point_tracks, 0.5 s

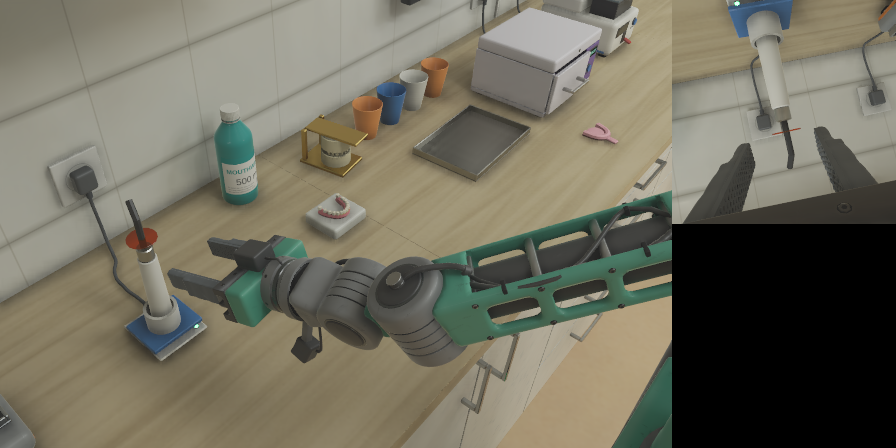R -176 50 803, -78 -12 62, -58 54 -62, 60. Camera 1680, 0 -75 -66
0: (263.8, 278.3, 0.728)
1: (219.5, 244.5, 0.827)
2: (175.4, 280.2, 0.778)

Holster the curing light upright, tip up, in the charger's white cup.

done
